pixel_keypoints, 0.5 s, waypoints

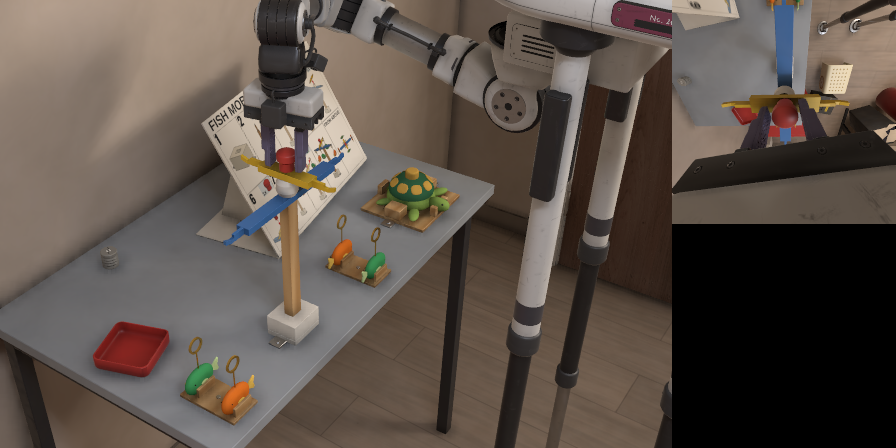R -78 -99 1373, -1 83 56, 93 21 -30, 40. Base. Camera 1040, 0 -82 -57

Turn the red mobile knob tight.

R447298500443401495454405504 B500500500
